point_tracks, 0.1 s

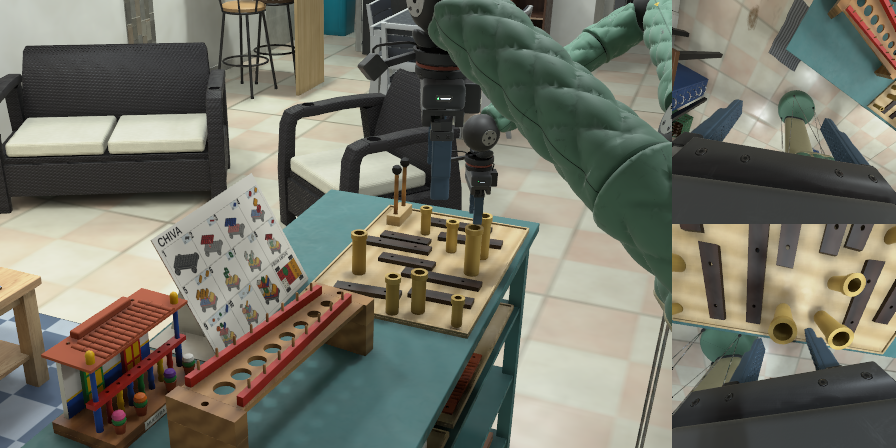R 342 -24 2096, 0 91 41, 1 -41 91, 57. L 124 -65 1045, 0 91 41, 7 -40 91, 110. Base. Camera 1003, 0 -91 -41
0: (477.7, 167.0, 2.047)
1: (476.8, 219.4, 2.061)
2: (472.3, 206.9, 2.131)
10: (441.5, 73.2, 0.996)
11: (434.8, 152.5, 1.104)
12: (439.0, 189.6, 0.986)
base: (0.000, 0.000, 0.000)

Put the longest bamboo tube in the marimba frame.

0: (477.3, 170.0, 2.049)
1: (476.4, 222.3, 2.063)
2: (472.0, 209.8, 2.133)
10: (441.2, 73.2, 0.997)
11: (434.7, 152.6, 1.105)
12: (438.8, 189.6, 0.986)
